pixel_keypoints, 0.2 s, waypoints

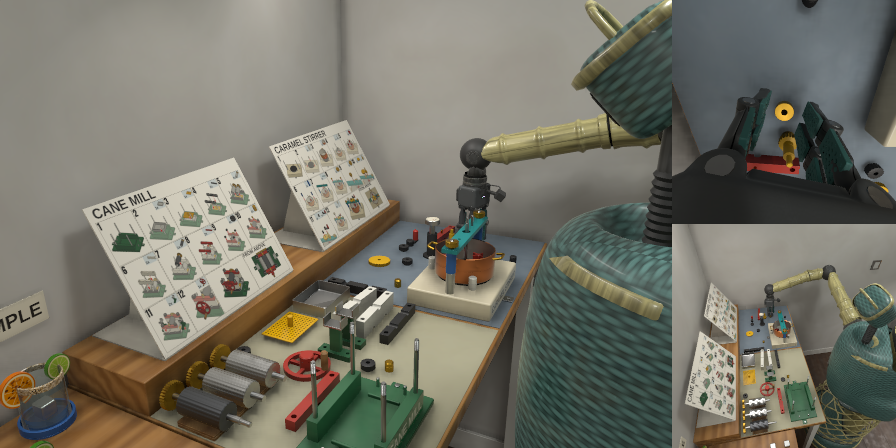R 385 30 1594, 3 94 34, -72 26 -65, 43. Base. Camera 632, -3 -94 -34

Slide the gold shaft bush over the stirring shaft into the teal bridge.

R635457502639513502627522502 B500500500
